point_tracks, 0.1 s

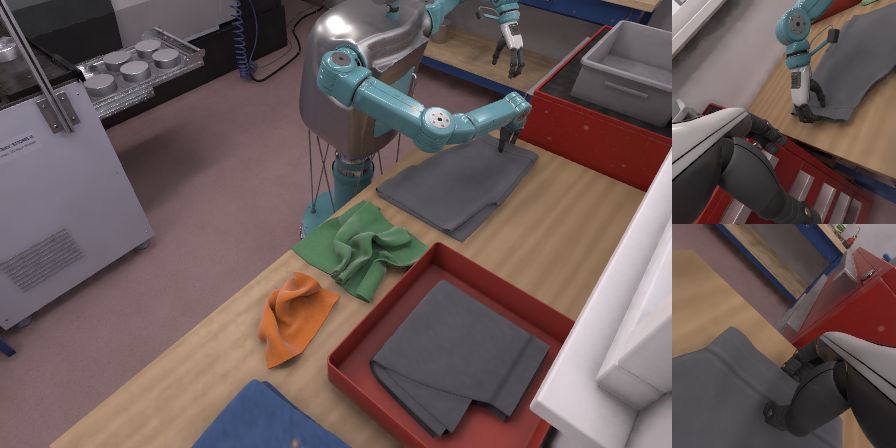R 559 -256 1393, -3 70 71, 66 -52 54, 27, tips 16 30 122, 21 68 124, 4 74 124. L 570 -532 1420, -1 67 74, -36 -69 63, 83, tips 15 3 125, 21 -96 126, 4 -96 125. Base. Camera 867, 0 -68 -74
0: (515.2, 114.3, 1.307)
1: (499.7, 149.2, 1.380)
2: (505.9, 143.4, 1.405)
3: (0.016, 0.030, 0.122)
4: (0.021, 0.068, 0.124)
5: (0.004, 0.074, 0.124)
10: (514.0, 30.7, 1.331)
11: (493.6, 59.7, 1.452)
12: (512.2, 73.6, 1.388)
13: (0.015, 0.003, 0.125)
14: (0.021, -0.096, 0.126)
15: (0.004, -0.096, 0.125)
base: (0.000, 0.000, 0.000)

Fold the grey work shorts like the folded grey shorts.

0: (514.7, 115.0, 1.307)
1: (498.7, 150.4, 1.377)
2: (506.1, 143.3, 1.407)
3: (0.015, 0.023, 0.124)
4: (0.021, 0.072, 0.125)
5: (0.004, 0.074, 0.125)
10: (514.1, 30.6, 1.331)
11: (493.7, 59.7, 1.452)
12: (512.2, 73.5, 1.388)
